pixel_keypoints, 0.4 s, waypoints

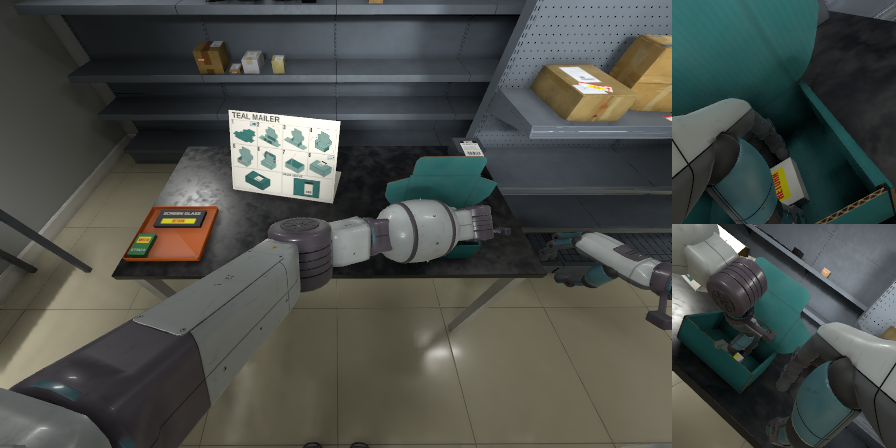R 530 102 617, -8 39 92, -26 -90 36, 36, tips 21 30 154, 30 87 155, 6 86 154. L 364 43 887, 0 62 79, 1 79 -62, 63, tips 22 -15 153, 30 -97 155, 5 -98 155. Base. Head 0 52. Camera 1474, 0 -62 -78

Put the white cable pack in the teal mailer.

R769540500725580498710543502t500500500m500500501 L620473465610522471603496466t500498500i500499500m500499499
